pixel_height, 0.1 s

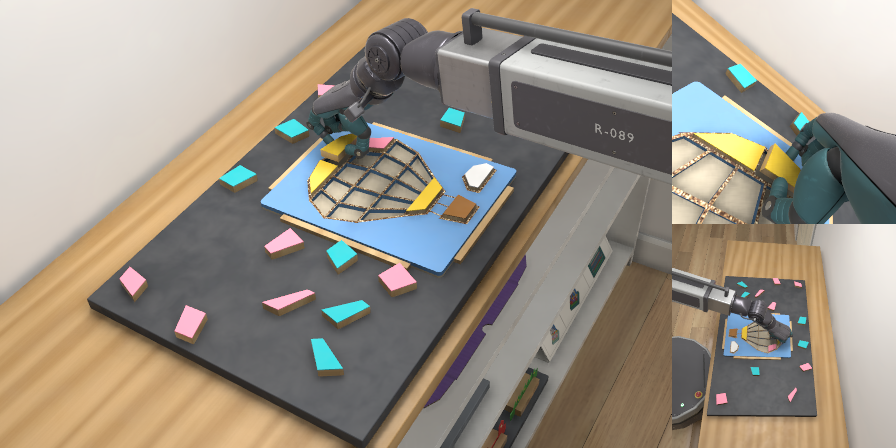R -57 787 1018, 3 100 -1, -79 3 62, 6, tips 18 29 104, 18 66 105, 7 33 70, -8 29 64, -17 31 57. Base. Camera 830, -6 68 73, 100 8 0

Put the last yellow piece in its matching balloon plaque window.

R341153038500500500494t501504498i501495498m500500501r500500499l501500501 B500500500
